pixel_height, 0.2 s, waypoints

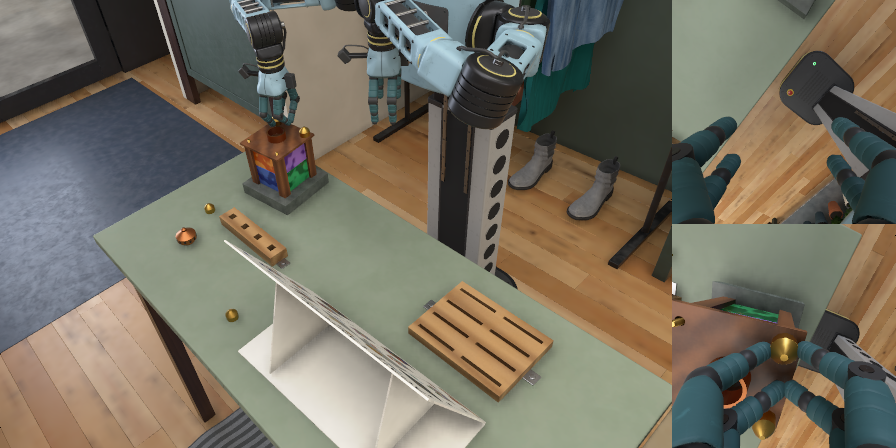R -197 730 1177, 2 100 -1, 44 0 90, 19, tips 18 -17 131, 19 18 131, -19 6 127, -19 -5 127. L 44 644 1061, 0 100 0, 17 0 99, 79, tips 19 48 131, 19 -48 131, -19 -48 131, -19 48 131. Base. Camera 895, -6 67 74, 100 10 0

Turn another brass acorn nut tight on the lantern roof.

R282118166500500500502t500498500i500502500m500502500r500498500 L385104251500500500501t500500500i500500500m500499500r500501500 B500500500
